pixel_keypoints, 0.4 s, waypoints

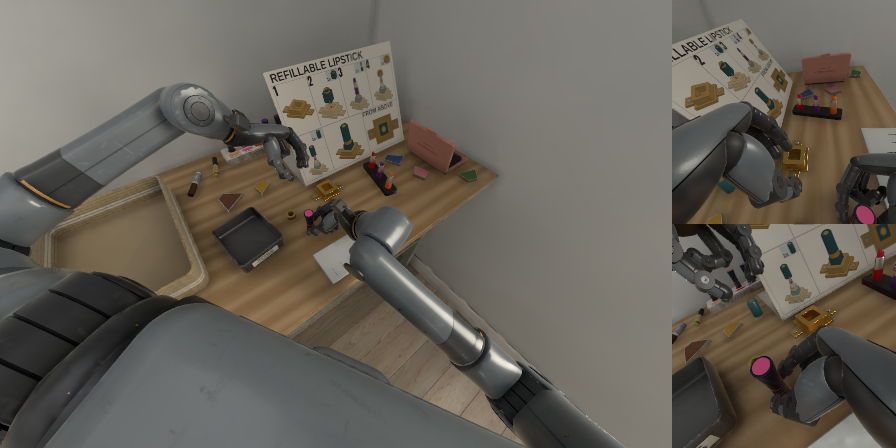R -58 4 563, -78 38 49, 13 -68 73, 5, tips 15 31 123, 25 60 125, 6 43 73, -13 41 64. L -94 -130 525, 40 68 62, -46 73 -50, 33, tips 17 -22 124, 26 -71 125, 6 -71 124, -13 -40 66. Base. Head 22 54. Camera 492, 0 -59 -81

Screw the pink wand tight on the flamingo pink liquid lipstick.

R526447444483482459485476451t503514496i499485495m500500495r500500495 L459329461484415475490389488t500500500i500500500r500500500 B500500500 E500500
